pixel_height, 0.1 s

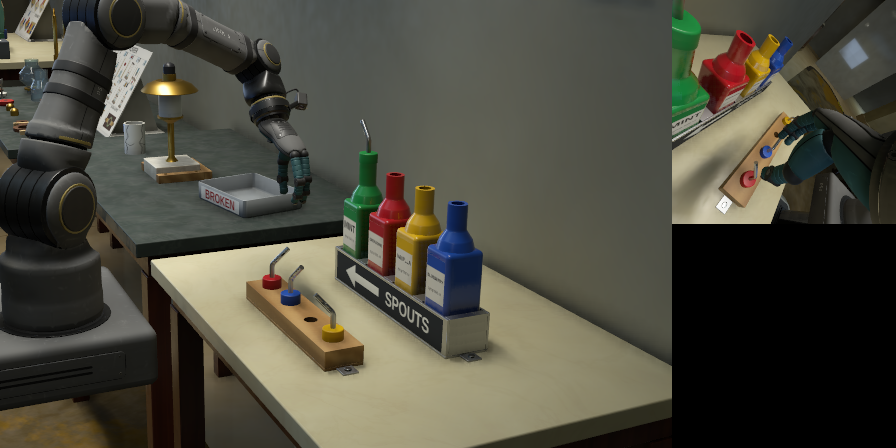R -61 394 1483, 0 100 1, 47 0 -88, 44, tips 13 11 105, 18 68 106, 4 68 106. Base. Camera 576, 1 29 96, 100 -2 0

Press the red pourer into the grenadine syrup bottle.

R278219140499530500501t500500500i500500500m500500500 B500500500
